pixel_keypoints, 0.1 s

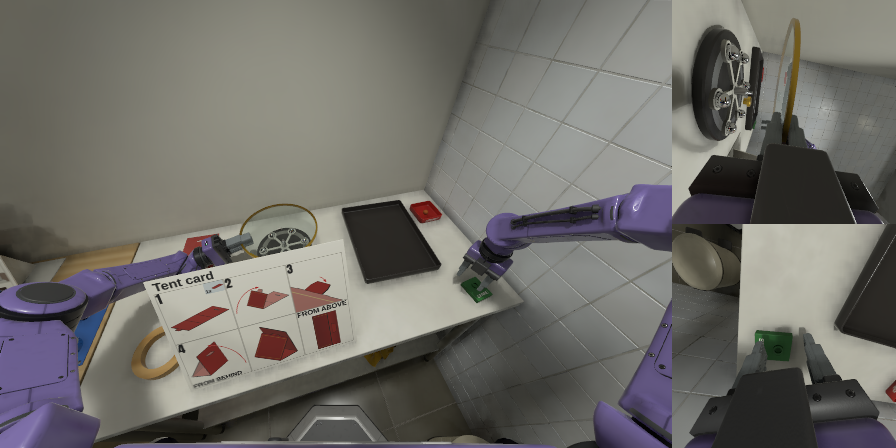R 407 163 672, 0 70 72, -63 -55 54, 54. L -286 50 729, 89 -37 25, -7 -67 -74, 11. Base. Head 0 46. Camera 671, 0 -70 -72

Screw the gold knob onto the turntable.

R654545496648588508621571489 L378552527413527529415532518 B500500500 E499499
